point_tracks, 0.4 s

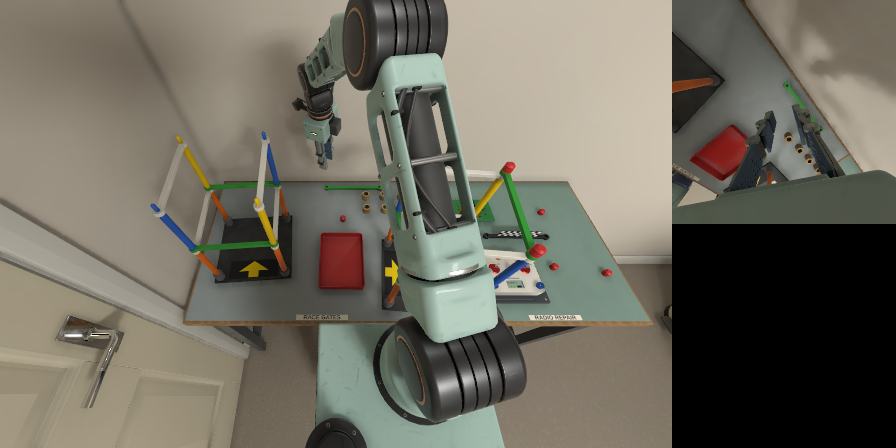R -31 -206 859, 5 44 89, 39 -83 39, 32. Base. Head 0 57. Camera 808, 0 -54 -84
0: (321.6, 129.2, 0.751)
1: (321.8, 163.9, 0.848)
2: (328.4, 151.7, 0.869)
base: (0.000, 0.000, 0.000)
head: (-0.002, 1.002)

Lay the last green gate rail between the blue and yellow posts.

0: (345.4, 142.5, 0.819)
1: (343.9, 172.9, 0.918)
2: (346.5, 160.5, 0.939)
head: (-0.003, 1.000)
